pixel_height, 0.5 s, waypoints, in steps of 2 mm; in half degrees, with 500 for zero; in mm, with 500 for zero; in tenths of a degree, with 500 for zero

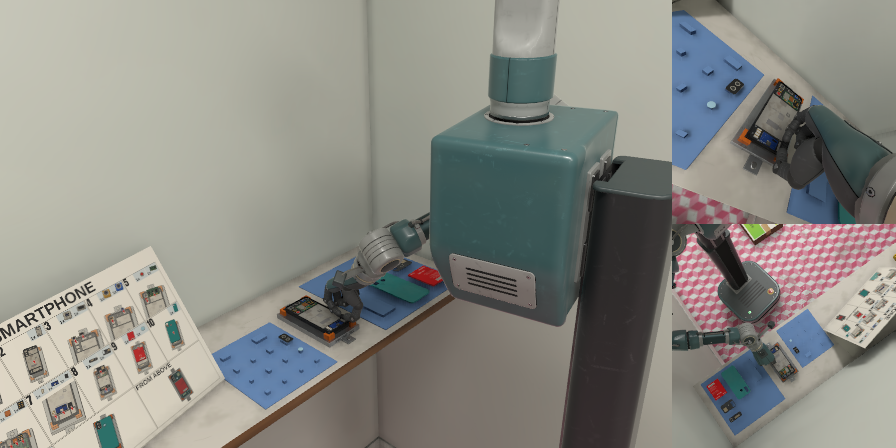R -21 753 1148, 1 100 0, -70 1 71, 4, tips 18 33 106, 19 60 108, 6 44 64, -10 42 57, -22 41 52. Base. Camera 1630, -2 41 91, 100 5 0

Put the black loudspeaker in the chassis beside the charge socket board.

R342319437500499501496t500503498i500497499m500500500r500500500l501499501 B500500500
